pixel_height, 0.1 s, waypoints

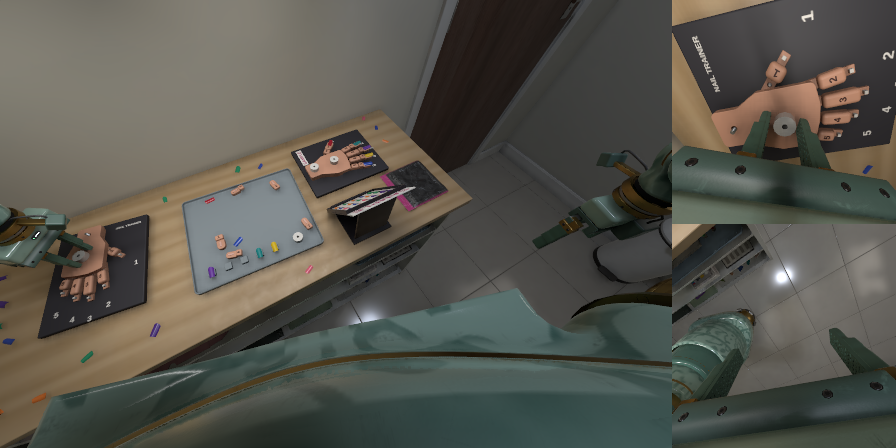R 477 415 205, 0 100 0, 98 0 21, 110. L -611 499 198, 0 100 0, -6 0 -100, 34. Base. Camera 547, 0 87 49, 100 0 0

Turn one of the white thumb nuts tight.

R566236132 L077254049500420500500 B500500499
